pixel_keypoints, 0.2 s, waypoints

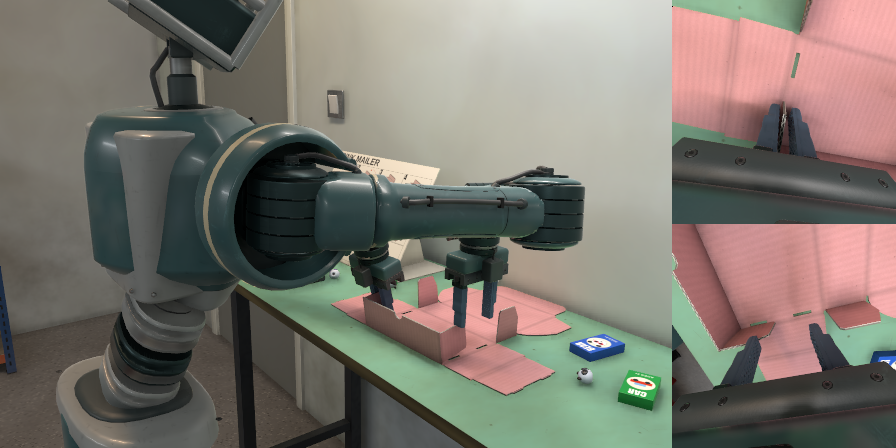R 246 162 1085, 0 97 25, 82 -14 56, 61. L 100 173 1244, 22 90 39, 59 20 -79, 13. Base. Camera 504, -1 -97 -25

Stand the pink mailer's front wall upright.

R642549506625652508650640501 L536548500553629500542621500 B500500500
